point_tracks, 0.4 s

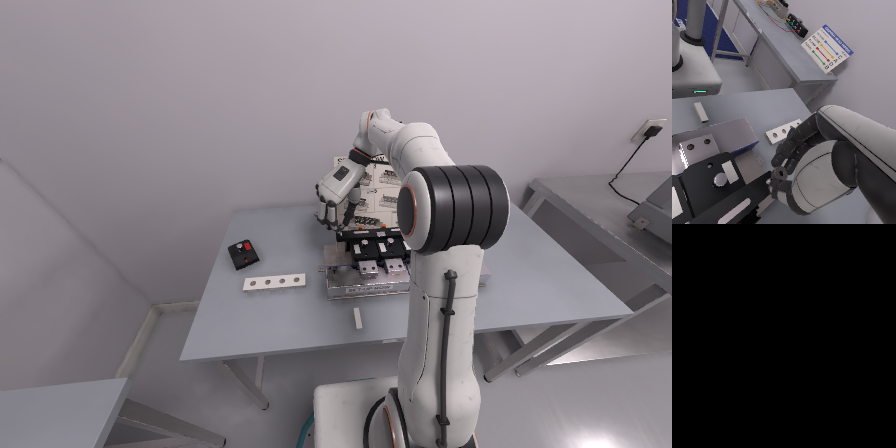R 14 1 717, 0 74 67, -80 41 -44, 15, tips 21 46 176, 34 82 178, 8 84 177, -15 61 79, -31 59 72. Base. Head -6 42. Camera 1457, 0 -74 -67
0: (339.9, 191.0, 0.636)
1: (344.0, 220.9, 0.724)
2: (334.9, 225.6, 0.709)
3: (0.021, 0.046, 0.176)
4: (0.034, 0.082, 0.178)
5: (0.008, 0.084, 0.177)
6: (-0.015, 0.061, 0.079)
7: (-0.031, 0.059, 0.072)
base: (0.000, 0.000, 0.000)
head: (-0.104, 0.733)

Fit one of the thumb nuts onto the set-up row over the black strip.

0: (340.8, 191.1, 0.639)
1: (343.0, 221.9, 0.724)
2: (337.8, 224.6, 0.715)
3: (0.022, 0.065, 0.171)
4: (0.032, 0.073, 0.175)
5: (0.008, 0.074, 0.173)
6: (-0.014, 0.061, 0.079)
7: (-0.030, 0.059, 0.073)
